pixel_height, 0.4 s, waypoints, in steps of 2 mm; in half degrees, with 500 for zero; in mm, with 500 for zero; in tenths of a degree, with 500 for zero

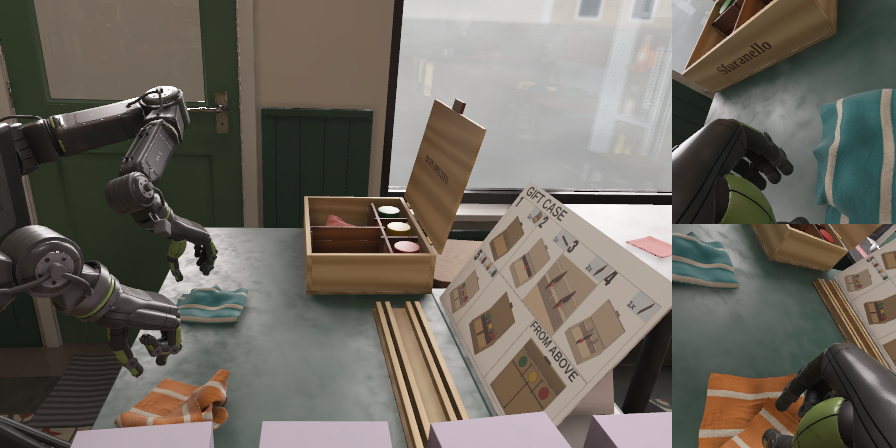R -238 446 560, 0 100 1, 72 0 70, 8, tips 15 30 124, 16 63 125, 6 44 74, -10 40 66, -22 39 60. L -279 503 925, -7 99 10, -79 1 -61, 40, tips 15 -19 124, 21 -74 126, 4 -74 126, -13 -74 122, -27 -76 110. Base. Camera 1347, 1 38 92, 100 -4 0

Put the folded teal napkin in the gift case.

R148361451500500500501t501499500i500500500m500499499r500500500l500500500 L197264433494536495501t500500500i500500500m500500500r500500500l500500500 B500500500
